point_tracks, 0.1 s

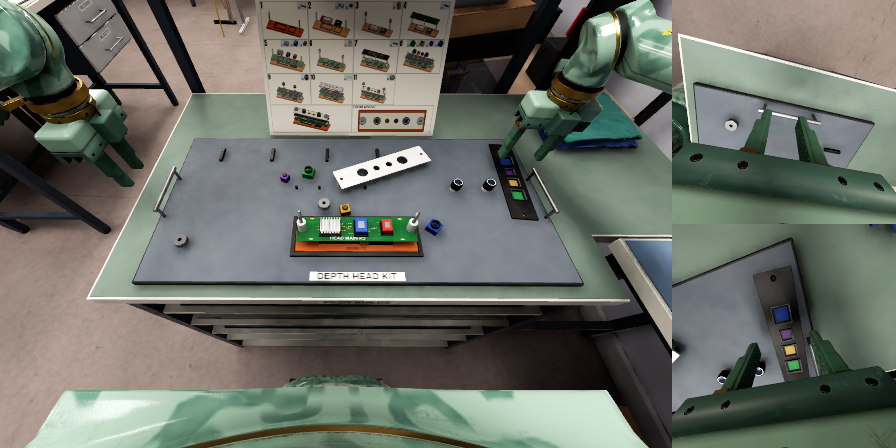R 393 -151 546, -1 53 85, 100 8 -4, 66. L -371 -95 464, -1 53 85, 0 -85 53, 33. Base. Head 0 58. Camera 453, 0 -53 -85
0: (564.7, 97.9, 0.444)
1: (500.6, 150.1, 0.547)
2: (542.1, 152.8, 0.544)
10: (71.1, 109.9, 0.362)
11: (134.3, 159.8, 0.478)
12: (121.8, 181.5, 0.450)
base: (0.000, 0.000, 0.000)
head: (0.000, 1.013)

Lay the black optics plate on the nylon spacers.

0: (565.0, 98.0, 0.446)
1: (501.3, 149.9, 0.550)
2: (542.9, 152.7, 0.546)
10: (71.0, 109.9, 0.362)
11: (134.2, 159.8, 0.478)
12: (121.6, 181.5, 0.450)
head: (-0.002, 1.010)
